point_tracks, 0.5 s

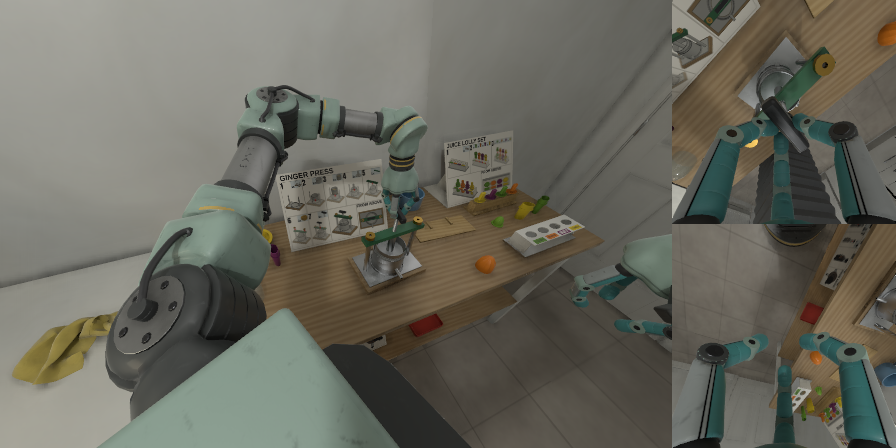R 435 131 360, 4 69 72, -20 -70 68, 42, tips 0 -29 147, 25 14 147, -24 15 146. L 178 -35 655, 11 73 67, 99 -17 1, 14, tips 0 19 147, 9 -10 144, -9 -9 144. Base. Head 48 43. Camera 693, 0 -73 -69
0: (686.8, 262.4, 0.273)
1: (626.1, 323.7, 0.339)
2: (586.7, 287.1, 0.381)
3: (0.000, -0.029, 0.147)
4: (0.025, 0.014, 0.147)
5: (-0.024, 0.015, 0.146)
10: (399.3, 175.1, 0.574)
11: (401.7, 210.0, 0.655)
12: (390.3, 211.9, 0.654)
13: (0.000, 0.019, 0.147)
14: (0.009, -0.010, 0.144)
15: (-0.009, -0.009, 0.144)
base: (0.000, 0.000, 0.000)
head: (0.831, 0.753)

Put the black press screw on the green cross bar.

0: (687.1, 262.6, 0.273)
1: (626.2, 323.8, 0.339)
2: (586.7, 287.1, 0.381)
5: (-0.025, 0.016, 0.146)
10: (398.9, 174.5, 0.577)
11: (399.3, 211.0, 0.654)
12: (392.1, 211.1, 0.657)
13: (0.000, 0.007, 0.142)
14: (0.007, 0.000, 0.141)
15: (-0.004, -0.004, 0.141)
